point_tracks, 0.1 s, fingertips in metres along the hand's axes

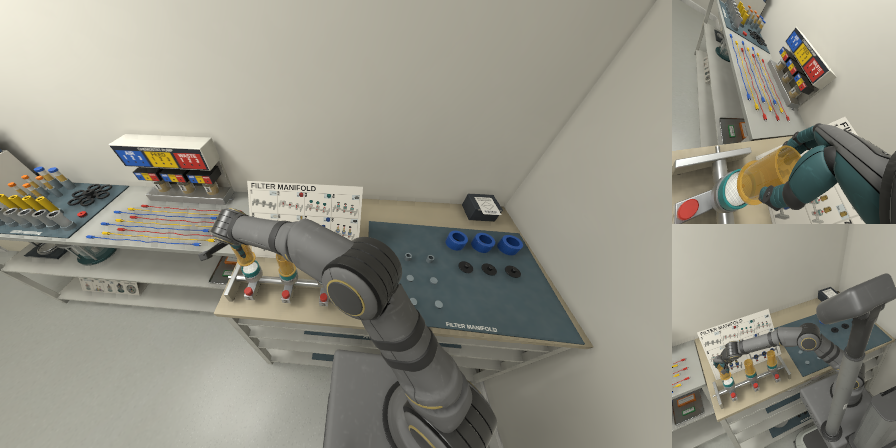R -284 72 668, 0 69 73, -49 -63 60, 40, tips 13 12 105, 18 65 105, 4 65 105. Base. Camera 1550, 0 -69 -73
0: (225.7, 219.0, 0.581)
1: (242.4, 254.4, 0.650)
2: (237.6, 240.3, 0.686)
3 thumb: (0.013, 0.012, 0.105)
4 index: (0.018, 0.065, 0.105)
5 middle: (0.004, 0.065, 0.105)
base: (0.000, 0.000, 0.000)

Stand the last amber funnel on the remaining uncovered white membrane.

0: (226.7, 221.1, 0.587)
1: (242.4, 254.1, 0.660)
2: (238.8, 243.4, 0.687)
3 thumb: (0.013, 0.021, 0.104)
4 index: (0.018, 0.060, 0.104)
5 middle: (0.004, 0.062, 0.105)
